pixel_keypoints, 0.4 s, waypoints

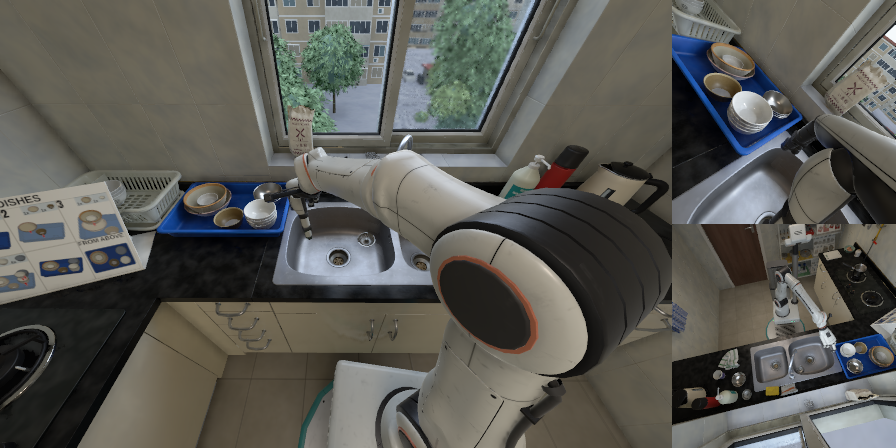R -117 -21 762, -1 70 72, -38 -67 64, 133, tips 21 -13 176, 33 139 180, 8 145 178, -14 57 94, -30 56 84. Base. Camera 1480, 0 -71 -71

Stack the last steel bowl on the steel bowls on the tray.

R506468429509540420502485450t500500501i501506498m500500500r500501499l500500500 B500500500
